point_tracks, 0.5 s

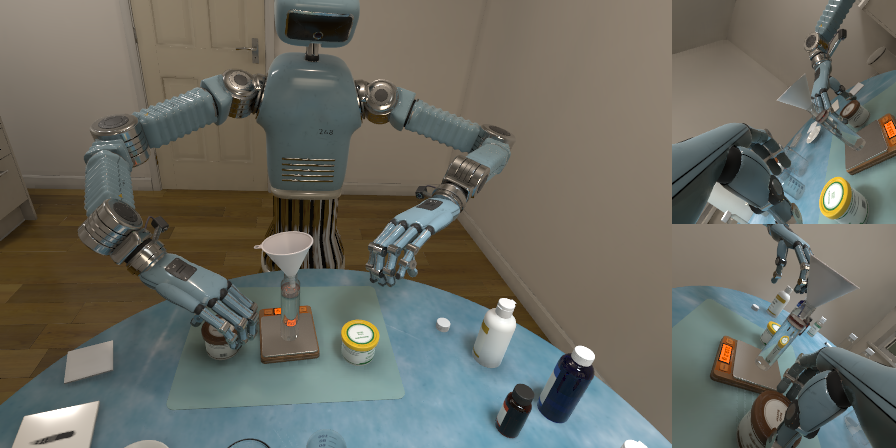R -205 181 686, -5 85 52, 97 18 -19, 81, tips 16 40 128, 25 137 127, 6 137 127, -11 134 123, -28 138 106. L 110 87 694, -12 98 17, 72 -3 69, 84, tips 17 -39 127, 25 -139 127, 6 -139 127, -11 -140 122, -28 -142 106. Camera 572, 7 -86 -50
0: (212.2, 271.7, 0.623)
1: (194.5, 318.1, 0.696)
2: (246.0, 330.9, 0.677)
3: (0.016, 0.040, 0.128)
4: (0.025, 0.137, 0.127)
5: (0.006, 0.137, 0.127)
6: (-0.011, 0.134, 0.123)
7: (-0.028, 0.138, 0.106)
10: (406.1, 205.5, 0.674)
11: (412.8, 267.9, 0.730)
12: (377.4, 274.6, 0.658)
13: (0.017, -0.039, 0.127)
14: (0.025, -0.139, 0.127)
15: (0.006, -0.139, 0.127)
16: (-0.011, -0.140, 0.122)
17: (-0.028, -0.142, 0.106)

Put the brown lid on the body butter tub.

0: (202.7, 245.9, 0.610)
1: (186.3, 300.1, 0.678)
2: (240.3, 310.7, 0.655)
3: (0.016, 0.039, 0.127)
4: (0.025, 0.140, 0.127)
5: (0.006, 0.140, 0.127)
6: (-0.011, 0.139, 0.122)
7: (-0.028, 0.143, 0.106)
10: (405.9, 205.5, 0.674)
11: (412.5, 267.9, 0.730)
12: (377.2, 274.6, 0.658)
13: (0.016, -0.038, 0.127)
15: (0.006, -0.140, 0.127)
